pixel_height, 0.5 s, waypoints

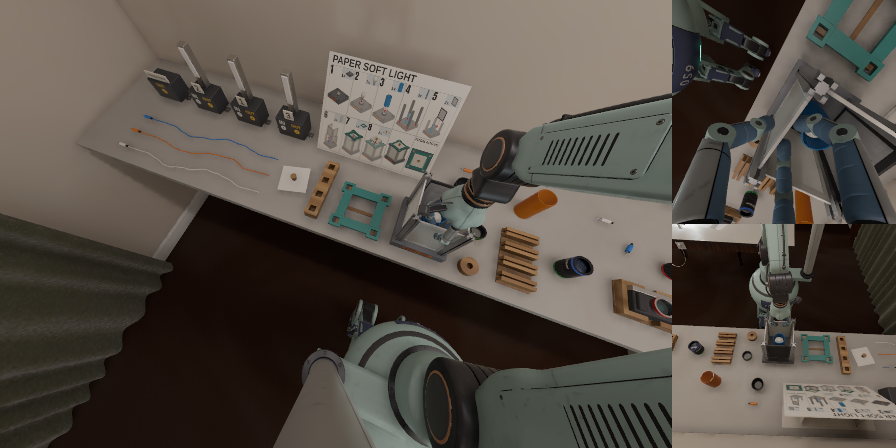R 258 522 193, -4 100 -6, 35 7 93, 25, tips 0 -21 146, 18 10 146, -18 10 146. Base. Camera 702, 0 93 36, 100 0 0

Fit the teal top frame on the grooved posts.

R442220214500500500529t500486500i513507500m487507500 B500500500
